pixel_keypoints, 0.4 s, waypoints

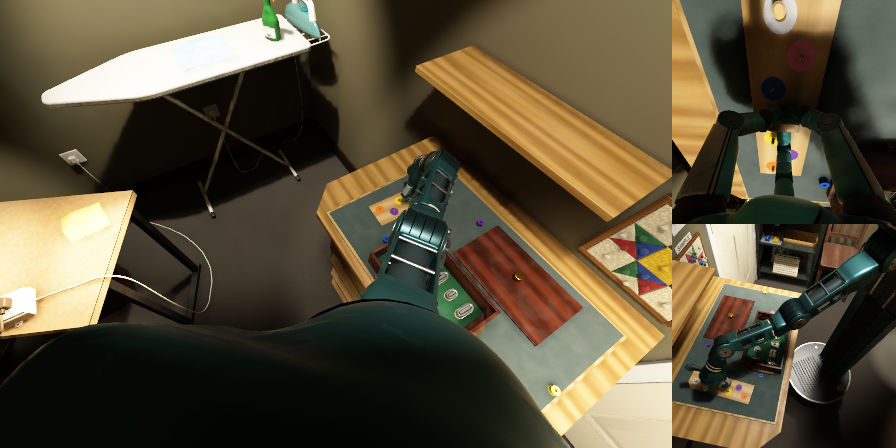R 256 -93 908, 1 47 88, -1 88 -47, 8, tips 0 -9 148, 6 3 150, -18 10 152. Base. Camera 765, 0 -52 -86

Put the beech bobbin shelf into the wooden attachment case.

R587418490578451489578457494t500508495i482489486m525486484 B500500500
